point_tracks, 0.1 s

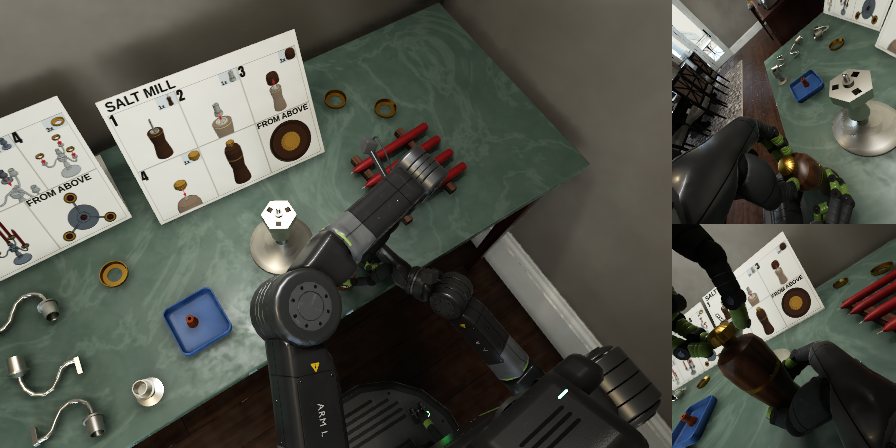R 19 93 1053, -94 27 19, -17 -90 40, 38, tips 15 20 124, 23 72 125, 6 74 125, -10 43 56, -22 42 51. L 27 46 950, -6 42 91, 80 -53 29, 29, tips 15 -25 124, 23 -69 125, 6 -69 125, -10 -40 66, -21 -39 59. Base. Camera 1055, 6 -41 -91
0: (399.9, 252.6, 1.030)
1: (346.8, 280.4, 1.041)
2: (341.8, 254.6, 1.064)
3: (0.015, 0.020, 0.124)
4: (0.023, 0.072, 0.125)
5: (0.006, 0.074, 0.125)
6: (-0.010, 0.043, 0.056)
7: (-0.022, 0.042, 0.051)
10: (355.6, 220.9, 0.841)
11: (359.6, 240.5, 0.957)
12: (339.0, 254.7, 0.942)
13: (0.015, -0.025, 0.124)
14: (0.023, -0.069, 0.125)
15: (0.006, -0.069, 0.125)
16: (-0.010, -0.040, 0.066)
17: (-0.021, -0.039, 0.059)
base: (0.000, 0.000, 0.000)

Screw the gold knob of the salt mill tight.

0: (400.1, 252.6, 1.030)
1: (346.3, 277.0, 1.044)
2: (342.6, 258.0, 1.061)
3: (0.018, 0.056, 0.112)
4: (0.022, 0.052, 0.119)
5: (0.005, 0.057, 0.120)
6: (-0.011, 0.042, 0.056)
10: (356.1, 221.2, 0.842)
11: (358.7, 241.9, 0.957)
12: (340.7, 254.0, 0.944)
13: (0.015, -0.028, 0.125)
14: (0.023, -0.064, 0.125)
15: (0.006, -0.065, 0.126)
16: (-0.010, -0.041, 0.065)
